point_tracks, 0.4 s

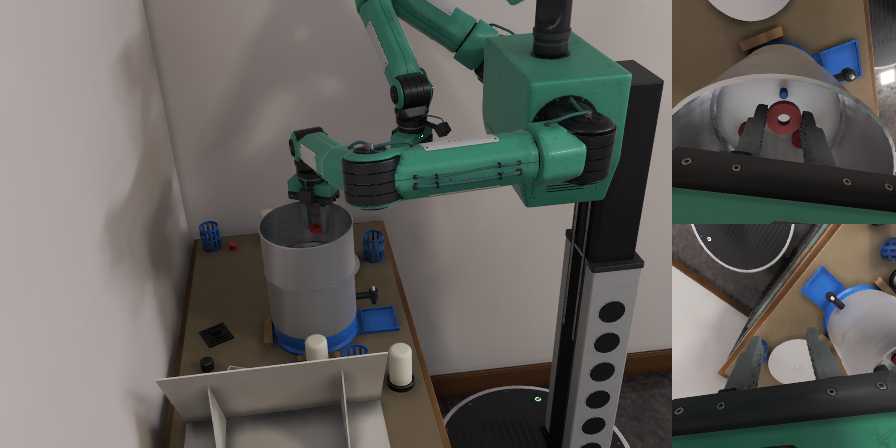R 178 -110 1667, 7 86 51, -59 44 -68, 45. L -45 2 1694, 7 86 51, 90 16 -39, 34. Base. Camera 1150, -6 -86 -51
0: (410.7, 128.1, 1.607)
1: (418.4, 170.3, 1.689)
2: (404.0, 181.4, 1.645)
10: (311.6, 178.8, 1.634)
11: (326.2, 225.7, 1.684)
12: (305.6, 222.0, 1.705)
base: (0.000, 0.000, 0.000)

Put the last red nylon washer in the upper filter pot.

0: (410.7, 128.3, 1.606)
1: (418.4, 170.5, 1.688)
2: (404.0, 181.7, 1.644)
10: (311.6, 180.6, 1.636)
11: (324.6, 227.0, 1.688)
12: (307.6, 224.0, 1.705)
